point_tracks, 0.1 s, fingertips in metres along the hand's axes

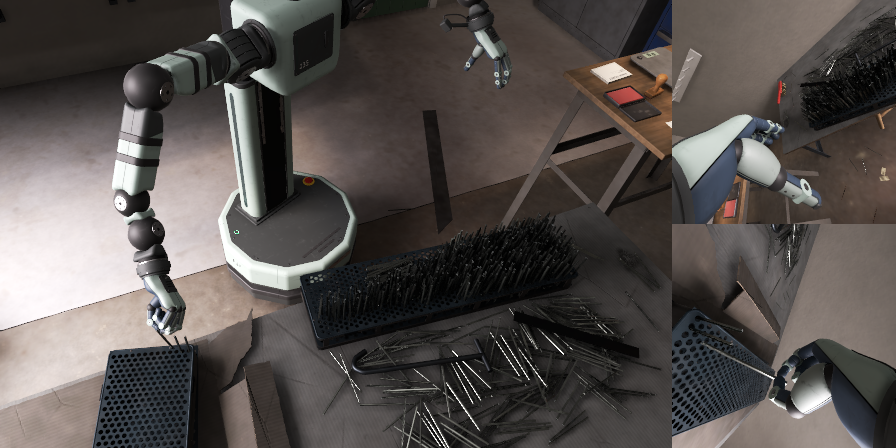R -354 219 1058, -36 93 4, 89 35 -28, 0, tips 15 32 91, 16 44 92, 6 37 58, -8 35 51. L 368 -369 1318, -4 64 76, -73 -54 42, 81, tips 13 10 103, 18 -89 104, 3 -89 105, -11 -90 102. Base. Camera 1161, 4 -65 -76
0: (178.6, 276.6, 1.053)
1: (154.0, 330.4, 1.061)
2: (162.0, 334.5, 1.055)
3 thumb: (0.015, 0.032, 0.091)
4 index: (0.016, 0.044, 0.092)
5 middle: (0.006, 0.037, 0.058)
6 ring: (-0.008, 0.035, 0.051)
10: (495.8, 30.3, 1.227)
11: (465.9, 66.4, 1.339)
12: (500.1, 83.5, 1.297)
13 thumb: (0.013, 0.010, 0.103)
14 index: (0.018, -0.089, 0.104)
15 middle: (0.003, -0.089, 0.105)
16 ring: (-0.011, -0.090, 0.102)
base: (0.000, 0.000, 0.000)

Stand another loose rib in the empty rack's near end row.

0: (180.4, 277.9, 1.061)
1: (156.1, 331.3, 1.069)
2: (164.0, 335.3, 1.063)
3 thumb: (0.015, 0.035, 0.089)
4 index: (0.017, 0.042, 0.090)
6 ring: (-0.008, 0.034, 0.051)
10: (495.7, 30.1, 1.227)
11: (465.8, 66.3, 1.339)
12: (500.1, 83.3, 1.297)
